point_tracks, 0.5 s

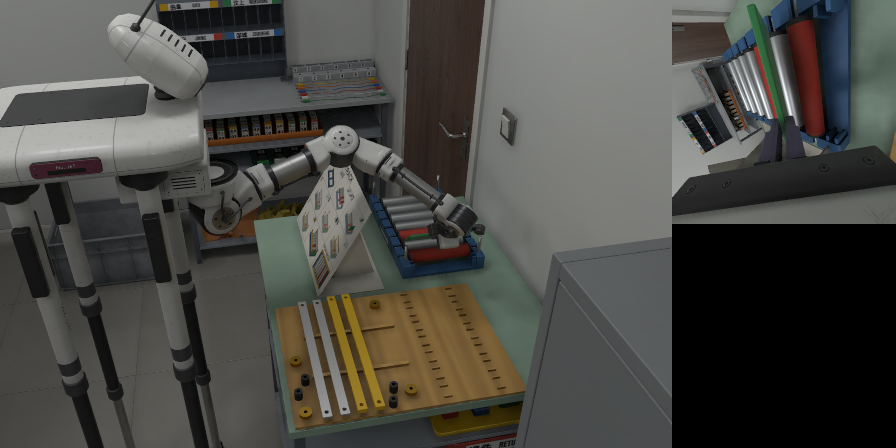R 284 28 1871, -15 17 97, 14 98 -15, 7. Base. Camera 1169, -2 -84 -54
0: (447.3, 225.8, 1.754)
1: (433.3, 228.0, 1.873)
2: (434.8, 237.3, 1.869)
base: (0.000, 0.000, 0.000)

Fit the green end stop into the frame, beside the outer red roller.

0: (446.1, 200.1, 1.757)
1: (434.6, 224.0, 1.857)
2: (436.5, 229.6, 1.846)
